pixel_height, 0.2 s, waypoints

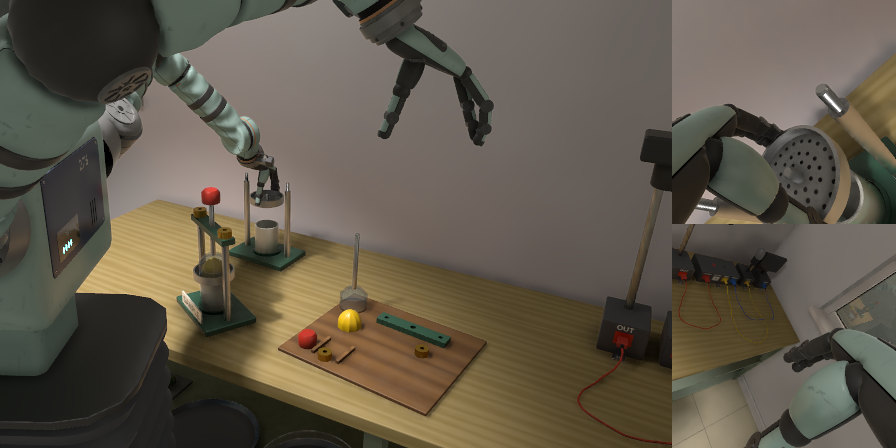R 110 165 657, 0 100 0, 100 0 1, 81, tips 13 -10 103, 18 89 104, 3 90 105. L -152 553 1476, 2 100 -1, -39 0 -92, 81, tips 13 8 104, 17 -88 105, 3 -85 106. Base. Camera 723, 2 39 92, 100 -4 0

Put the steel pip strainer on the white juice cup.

R430130558500500500500 L266216112500500500487t500480503i499512503m501510500 B500500500
